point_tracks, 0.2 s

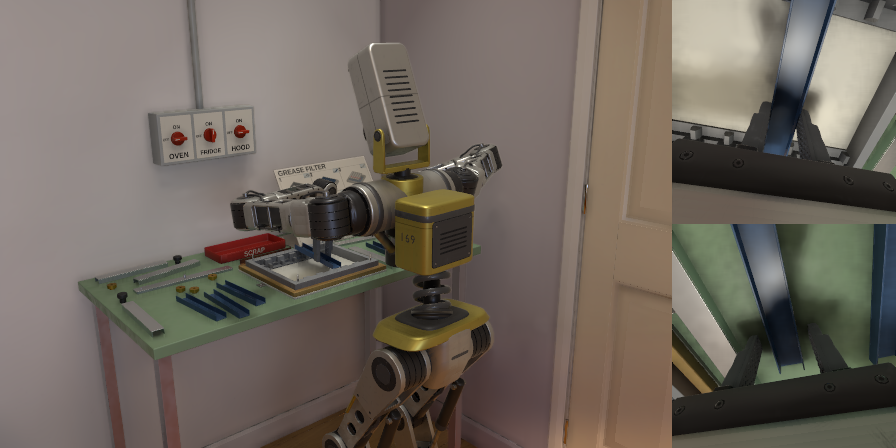R 194 93 2014, 2 96 27, 85 -16 50, 55. L -41 98 1890, -3 94 33, 79 -18 58, 31. Base. Camera 652, -3 -96 -27
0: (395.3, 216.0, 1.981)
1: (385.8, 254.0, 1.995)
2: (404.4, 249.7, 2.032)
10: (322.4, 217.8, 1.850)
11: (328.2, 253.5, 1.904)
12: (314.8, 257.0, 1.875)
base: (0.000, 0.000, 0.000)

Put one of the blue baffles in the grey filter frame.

0: (395.4, 216.1, 1.981)
1: (385.9, 254.1, 1.995)
2: (404.5, 249.8, 2.032)
10: (322.7, 219.6, 1.850)
11: (325.0, 256.5, 1.894)
12: (319.7, 258.0, 1.883)
